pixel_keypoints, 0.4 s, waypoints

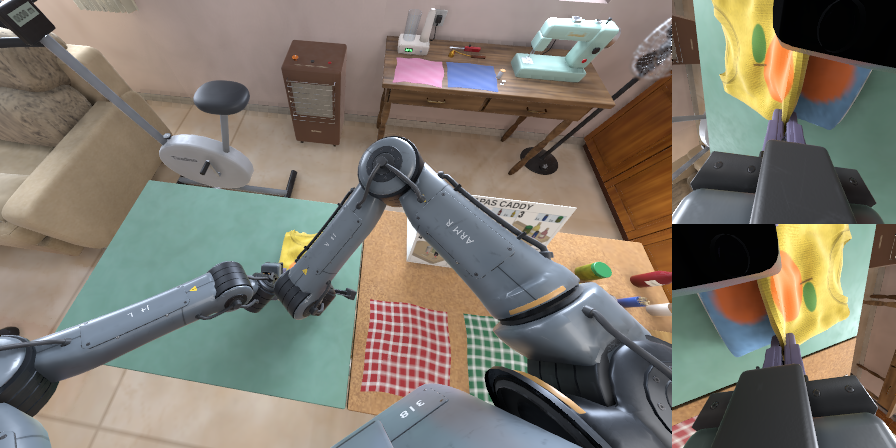R -50 164 717, -3 1 100, 6 -100 1, 8. L -177 158 721, 2 1 100, -4 100 -1, 8. Camera 1639, 0 -43 -90

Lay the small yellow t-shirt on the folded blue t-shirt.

R481607507483591507484583505 L433604506444588506445580504
